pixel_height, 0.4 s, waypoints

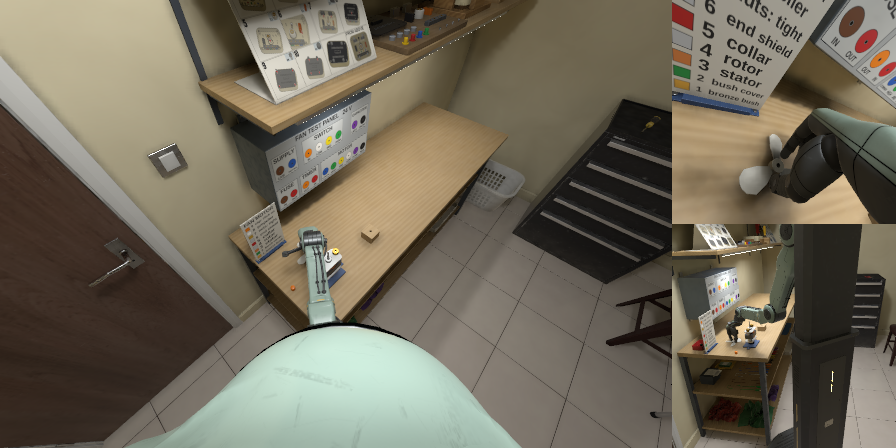R -121 931 585, 0 100 -1, -22 1 98, 17, tips 19 31 149, 20 82 150, 8 52 89, -13 48 80. Base. Head 5 52. Camera 956, 0 79 61, 100 0 0

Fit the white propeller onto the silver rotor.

R306250022500500500498t500502500i500499500m500500501r499501500 E501500
